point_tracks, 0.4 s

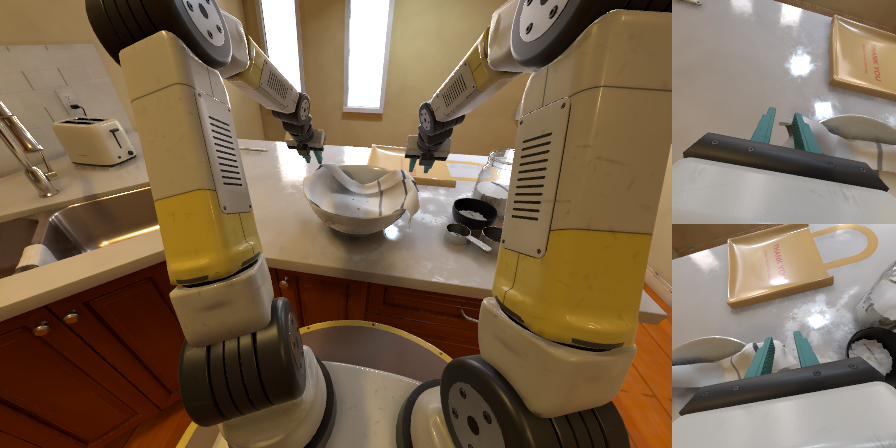R 264 -179 804, 13 24 96, 98 12 -16, 34. L -75 -223 867, 13 24 96, 98 12 -17, 30. Camera 502, 0 -81 -59
0: (426.2, 146.9, 0.689)
1: (409.2, 166.2, 0.809)
2: (426.7, 167.6, 0.800)
10: (304.4, 138.3, 0.752)
11: (320.2, 158.5, 0.863)
12: (306.1, 157.4, 0.871)

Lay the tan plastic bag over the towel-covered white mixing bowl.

0: (428.0, 137.1, 0.694)
1: (408.4, 157.6, 0.815)
2: (430.8, 159.2, 0.804)
10: (301.7, 128.5, 0.718)
11: (319.9, 151.0, 0.828)
12: (302.5, 149.7, 0.838)
